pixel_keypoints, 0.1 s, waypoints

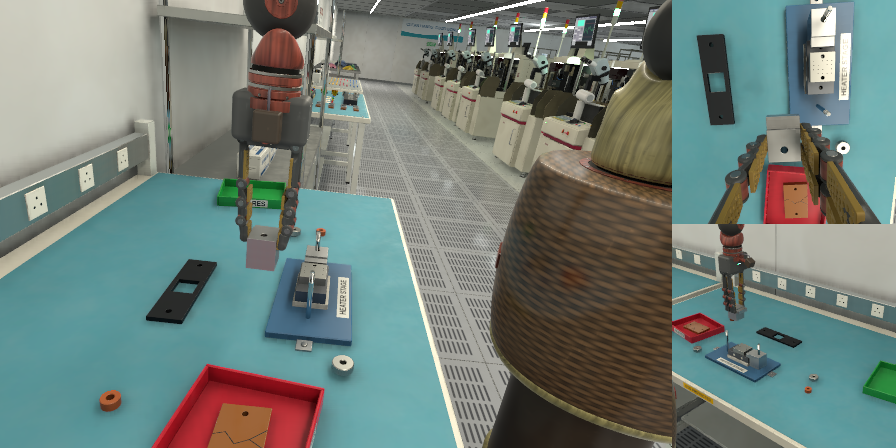R -97 5 595, -12 92 38, 99 13 2, 39. Camera 1257, 11 -92 -38

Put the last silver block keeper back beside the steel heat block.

R485380542458500539494507539
